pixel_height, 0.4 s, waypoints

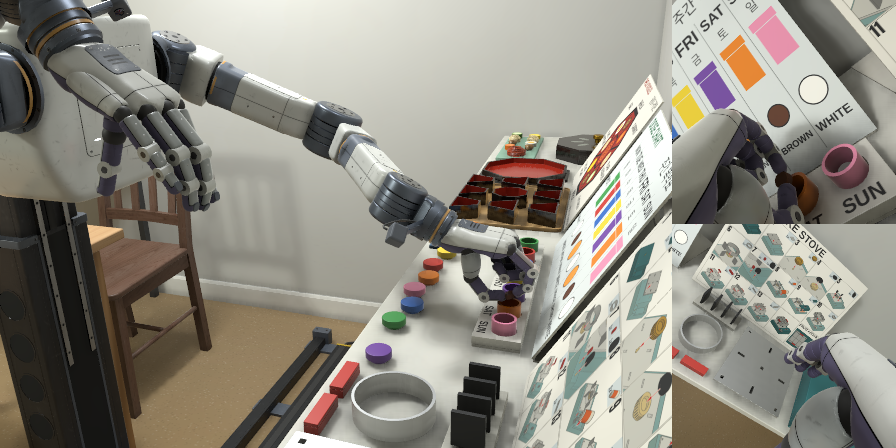R -181 157 576, 0 100 0, 92 0 -38, 96, tips 15 -12 123, 21 106 124, 4 106 125, -13 107 122, -28 104 102. L 238 419 827, 39 91 -16, -84 42 35, 4, tips 18 -33 106, 18 -59 108, 6 -44 68, -10 -41 60, -21 -41 54. Base. Camera 459, -2 33 94, 100 5 0

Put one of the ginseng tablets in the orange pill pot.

R154187301 L512298040500500500505t500504501i500496500m500500500r500500500 B500500500
